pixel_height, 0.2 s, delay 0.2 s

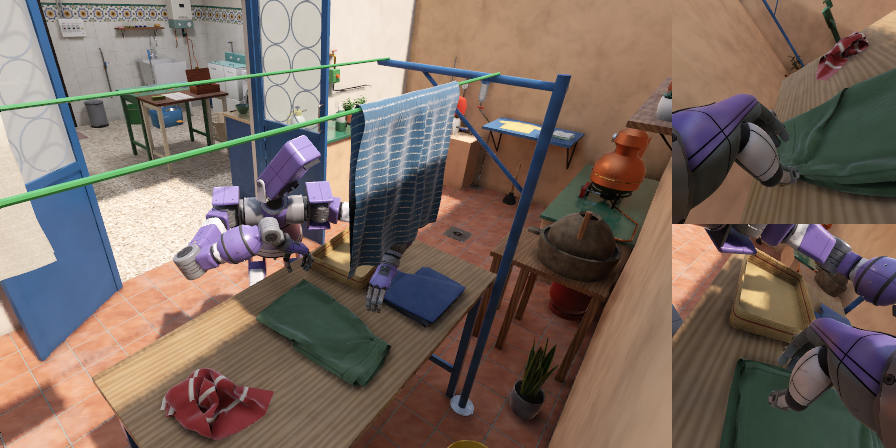R -115 863 1170, -1 100 0, 86 1 52, 39, tips 14 20 124, 21 74 125, 4 74 125, -13 75 122. L 156 873 990, -11 96 -24, 40 27 88, 39, tips 15 -20 125, 21 -74 126, 4 -74 125, -12 -74 121. Base. Camera 995, 2 50 87, 100 -4 0

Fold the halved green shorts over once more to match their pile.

R296266132500500500501t500501500i500500500m500499500r500500500 L372303122500500500501t500499500m500500500r500500500 B517456562
